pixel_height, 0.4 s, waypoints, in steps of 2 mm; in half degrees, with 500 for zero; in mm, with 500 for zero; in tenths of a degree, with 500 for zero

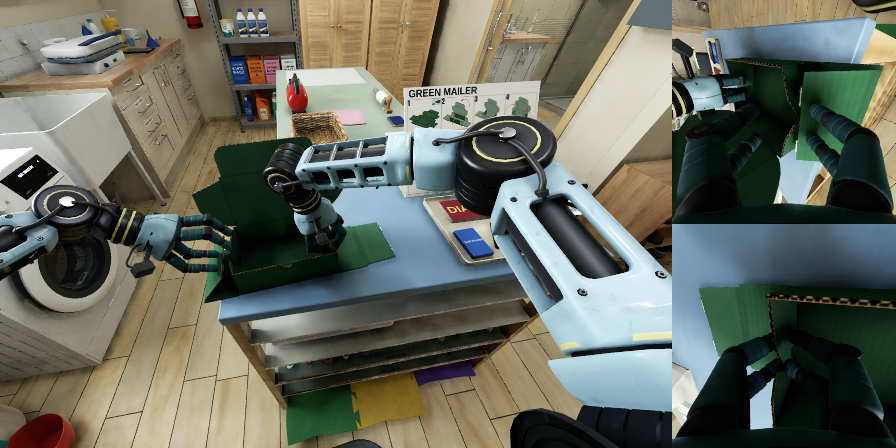R -11 440 394, 32 94 10, -90 34 -28, 0, tips 19 -2 128, 19 11 128, -19 6 126, -19 -7 127. L -237 392 330, 73 64 22, -62 77 -18, 52, tips 19 34 131, 19 -34 131, -19 -34 131, -19 34 131. Base. Camera 1355, 0 69 72, 100 0 0

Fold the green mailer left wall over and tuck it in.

R330242456500500499500t500523484i500477490m500476485r500532473 L195251483502501486545t500526498i500481500m500481500r500519500 B500500500
